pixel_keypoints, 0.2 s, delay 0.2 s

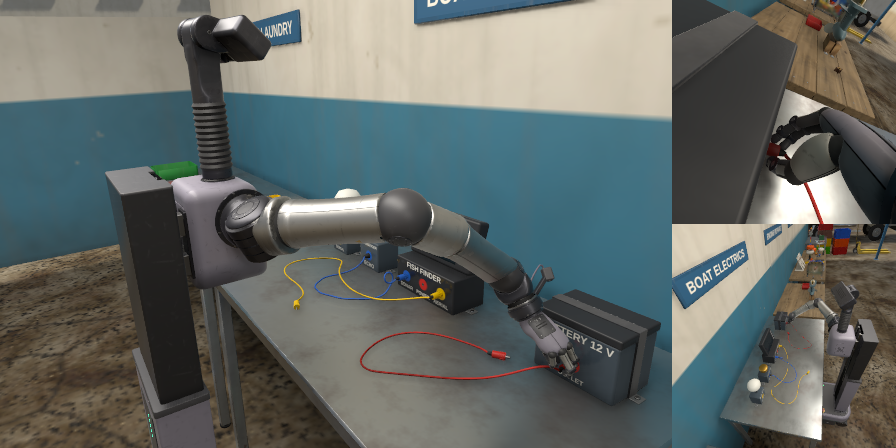R 431 265 918, 40 78 48, 28 39 -88, 15, tips 11 28 103, 22 55 106, 6 57 106, -8 36 47. Base. Camera 1433, -5 -95 -31

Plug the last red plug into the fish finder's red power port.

R679610521691669514704692499t501491501i498506499m499502500r500498508 B500500499
